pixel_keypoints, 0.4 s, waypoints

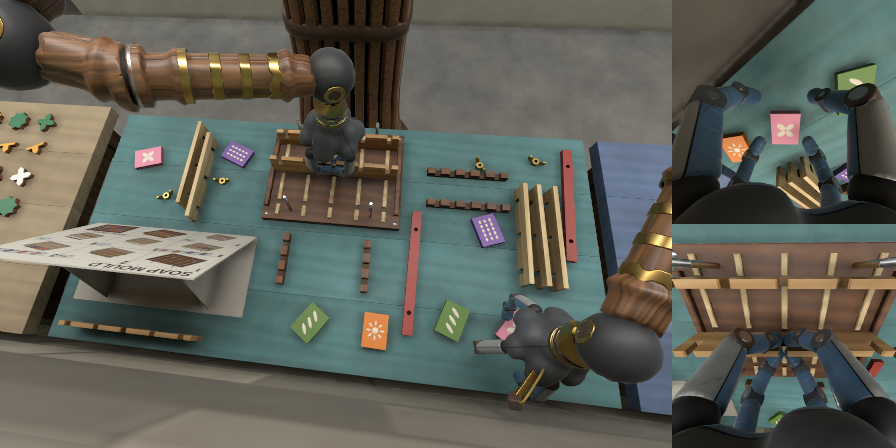R -5 -143 803, 2 33 94, 62 73 -27, 12, tips 0 -16 178, 15 -2 178, -2 16 178, -16 2 178. L 356 242 672, 6 33 94, -100 5 5, 94, tips 0 57 179, 57 0 179, 0 -57 179, -57 0 179. Base. Camera 1604, -6 -33 -94

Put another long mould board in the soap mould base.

R495369511495408507500416511t499510495i490509494m509486492r512490493 L707679499645681500706677499t500500500i500500500m500500500r500500500 B500500500
